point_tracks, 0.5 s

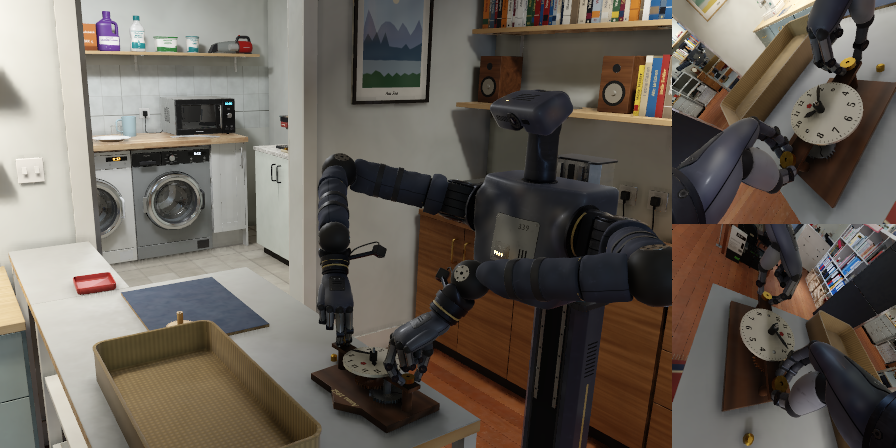R 15 246 1343, -1 97 25, 5 25 -97, 18, tips 15 30 124, 24 63 125, 6 62 126, -10 42 56, -22 42 51. L 139 289 1183, -2 97 25, 99 -2 16, 18, tips 15 -30 124, 23 -64 125, 6 -63 125, -10 -43 56, -22 -42 51. Base. Camera 666, 1 -97 -25
0: (342.6, 284.4, 1.312)
1: (341.3, 332.8, 1.361)
2: (342.4, 340.3, 1.325)
3: (0.015, 0.030, 0.124)
4: (0.024, 0.063, 0.125)
5: (0.006, 0.062, 0.126)
6: (-0.010, 0.042, 0.056)
7: (-0.022, 0.042, 0.051)
10: (410.6, 316.0, 1.152)
11: (417.2, 373.8, 1.186)
12: (397.9, 375.0, 1.180)
13: (0.015, -0.030, 0.124)
14: (0.023, -0.064, 0.125)
15: (0.006, -0.063, 0.125)
16: (-0.010, -0.043, 0.056)
17: (-0.022, -0.042, 0.051)
base: (0.000, 0.000, 0.000)

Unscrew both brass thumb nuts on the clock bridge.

0: (342.7, 284.3, 1.313)
1: (337.7, 335.0, 1.350)
2: (346.0, 338.0, 1.336)
3: (0.014, 0.038, 0.122)
4: (0.023, 0.059, 0.124)
5: (0.006, 0.057, 0.124)
6: (-0.011, 0.043, 0.056)
7: (-0.021, 0.041, 0.052)
10: (410.0, 316.0, 1.152)
11: (409.9, 372.0, 1.191)
12: (404.4, 376.9, 1.173)
13: (0.016, -0.040, 0.121)
14: (0.023, -0.057, 0.123)
15: (0.006, -0.058, 0.123)
17: (-0.021, -0.042, 0.051)
